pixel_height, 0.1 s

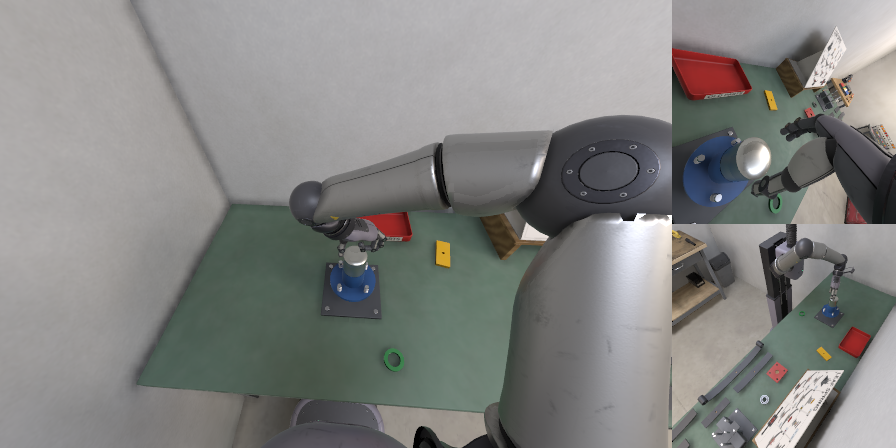R 52 420 295, 0 100 -1, 96 0 27, 70, tips 13 -2 105, 20 80 105, 5 81 105, -8 34 56. Base. Head 4 49. Camera 646, 0 75 66, 100 0 0

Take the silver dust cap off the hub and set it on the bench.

R356249213500500501501t500500500i500501500m500500500r500500501 B500500500
